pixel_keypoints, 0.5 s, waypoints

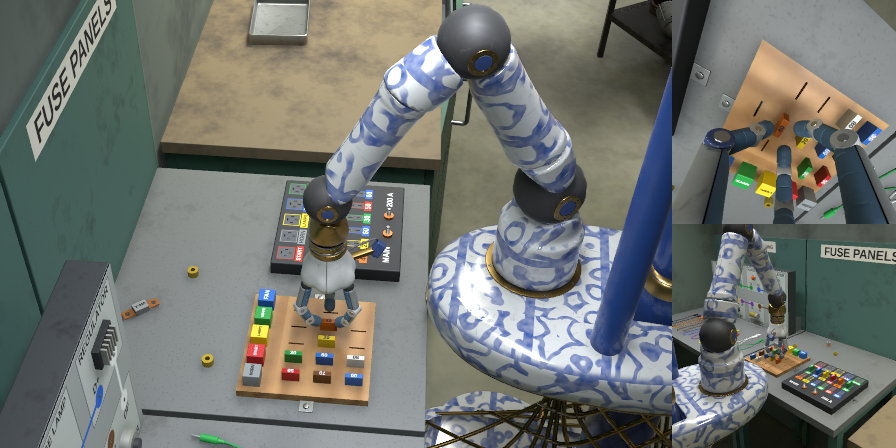R -12 151 1546, 0 75 67, -7 66 -74, 27, tips 0 -22 147, 18 11 147, -18 11 146. Base. Camera 1212, 1 -74 -68

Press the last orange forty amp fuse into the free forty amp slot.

R491565507493628505491655507t500502500i499499500m501499500 B500500500
